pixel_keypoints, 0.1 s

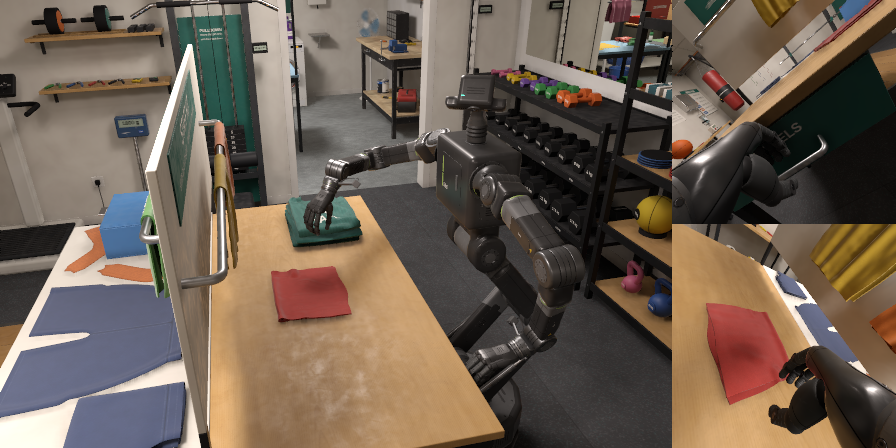R -50 18 1960, -1 92 40, -62 30 -72, 41, tips 15 19 124, 21 75 125, 4 74 125, -13 75 122, -27 77 109. L 404 449 1580, -39 86 33, 90 28 34, 31, tips 15 -24 124, 21 -70 126, 4 -70 125, -12 -71 122, -27 -73 109. Base. Camera 1837, -3 -90 -44

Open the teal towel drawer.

R485460500489503498481509502t500500500i500500500m500500500r500500500l500500500 L654687504643737504626732503t500500500i500500499m500499500l500500500 B500500500
